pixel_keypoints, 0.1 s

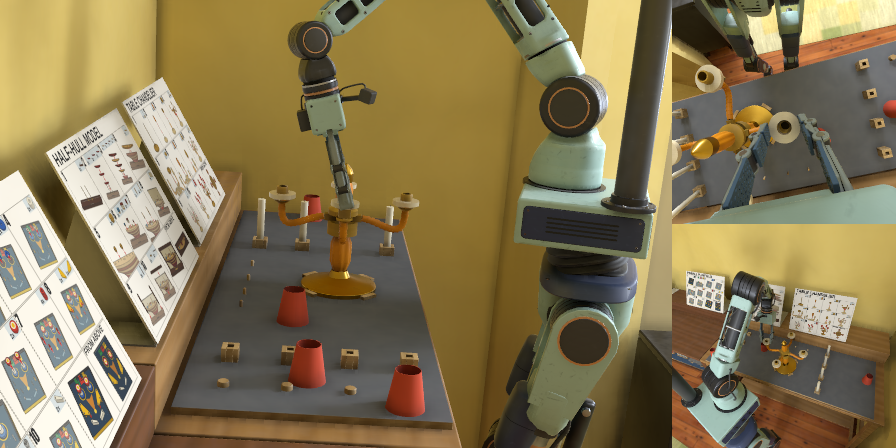R 15 -55 1723, 22 94 25, 1 26 -97, 49. Base. Camera 1418, 6 -96 -26

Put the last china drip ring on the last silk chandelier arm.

R493361501507451498508462503 B500500500
